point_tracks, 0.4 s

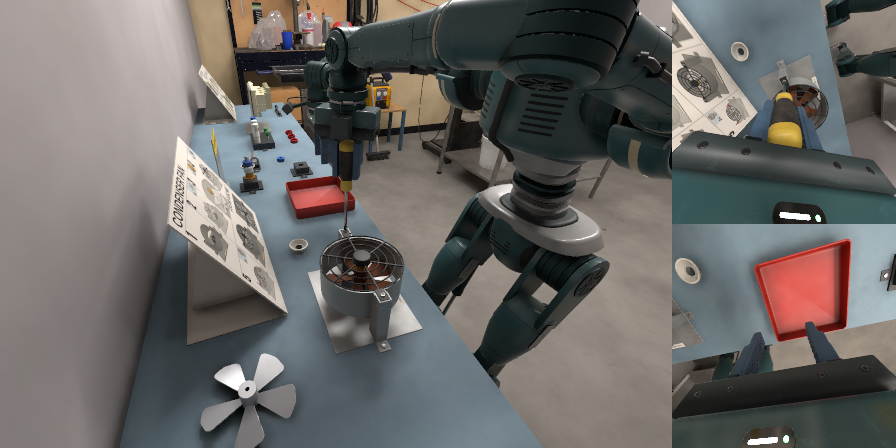R -42 -198 876, 0 82 57, -30 -54 79, 58. L 20 -103 600, 0 83 55, 94 18 -28, 30. Base. Camera 508, 0 -83 -56
0: (319.1, 111.0, 0.808)
1: (324.2, 159.3, 0.845)
2: (317.1, 149.3, 0.907)
10: (346.6, 106.6, 0.534)
11: (357.6, 172.2, 0.593)
12: (333.3, 168.7, 0.607)
base: (0.000, 0.000, 0.000)

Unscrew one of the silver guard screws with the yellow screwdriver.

0: (319.0, 111.1, 0.808)
1: (324.1, 159.3, 0.846)
2: (317.0, 149.4, 0.907)
10: (346.8, 108.2, 0.536)
11: (350.0, 170.4, 0.607)
12: (342.0, 172.9, 0.597)
